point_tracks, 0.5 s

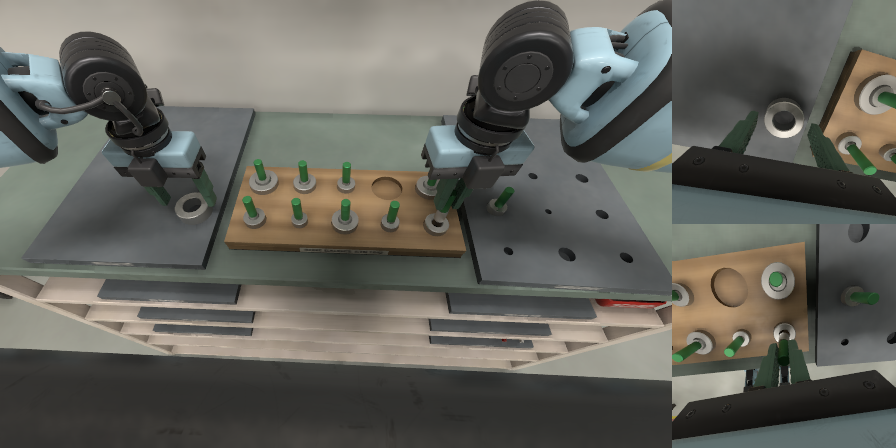R 170 -36 435, 0 55 83, 100 -6 4, 14. L -254 -45 487, 0 56 83, 100 2 -2, 70. Base. Head 3 56. Camera 438, 0 -56 -83
0: (480.7, 135.1, 0.335)
1: (436.3, 199.6, 0.434)
2: (458.3, 198.4, 0.435)
10: (147.3, 140.4, 0.388)
11: (212.2, 197.0, 0.487)
12: (159.6, 196.0, 0.488)
base: (0.000, 0.000, 0.000)
head: (0.045, 0.978)

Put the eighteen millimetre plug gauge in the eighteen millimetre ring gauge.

0: (474.4, 149.1, 0.352)
1: (437.4, 207.8, 0.452)
2: (449.9, 207.1, 0.452)
10: (154.2, 150.2, 0.402)
11: (215.8, 203.2, 0.501)
12: (164.7, 202.2, 0.502)
